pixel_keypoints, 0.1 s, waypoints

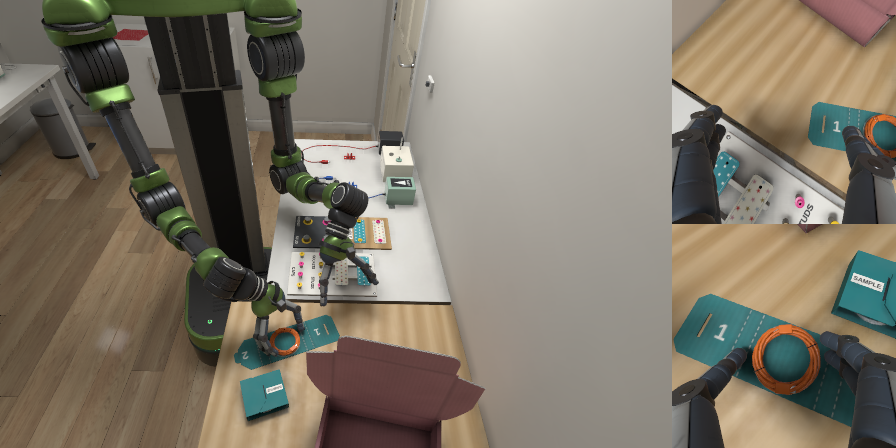R -128 292 1015, 36 89 26, -67 45 -59, 84, tips 0 -51 146, 12 47 147, -12 53 147. L 33 172 1038, 27 94 21, -88 33 -33, 126, tips 0 75 145, 12 -74 147, -12 -73 147. Base. Camera 1692, 3 -73 -68

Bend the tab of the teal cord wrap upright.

R430607496465647498432686494t500500500i500502500m500497500 L500533499487612500535580500t500500500m500500500 B500500500
